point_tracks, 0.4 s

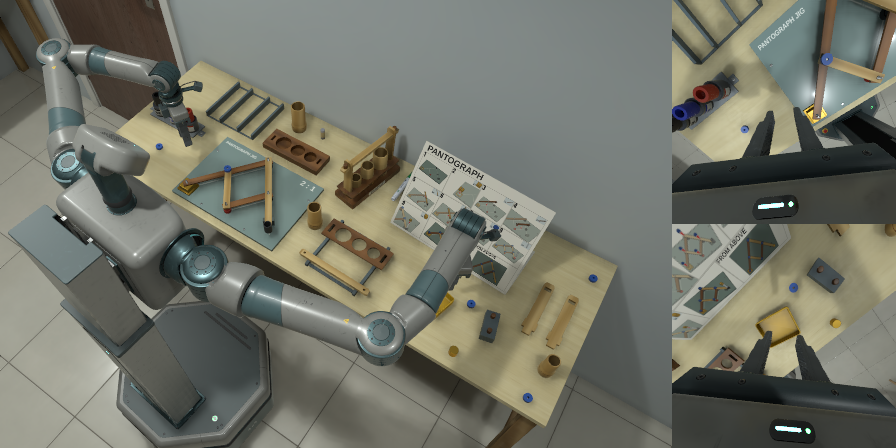R 303 147 1551, -2 55 84, 6 84 -55, 44. L -490 -281 1852, 1 55 83, 48 73 -49, 36. Base. Camera 1534, 0 -55 -83
0: (455.0, 254.9, 1.451)
1: (444.3, 266.6, 1.569)
2: (448.3, 287.5, 1.533)
10: (175.6, 110.3, 1.752)
11: (187.6, 142.4, 1.839)
12: (181.6, 131.1, 1.866)
base: (0.000, 0.000, 0.000)

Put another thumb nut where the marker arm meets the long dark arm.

0: (483.9, 270.3, 1.512)
1: (473.6, 280.8, 1.630)
2: (475.3, 301.1, 1.595)
10: (137.5, 89.4, 1.745)
11: (154.7, 120.4, 1.837)
12: (141.6, 113.8, 1.853)
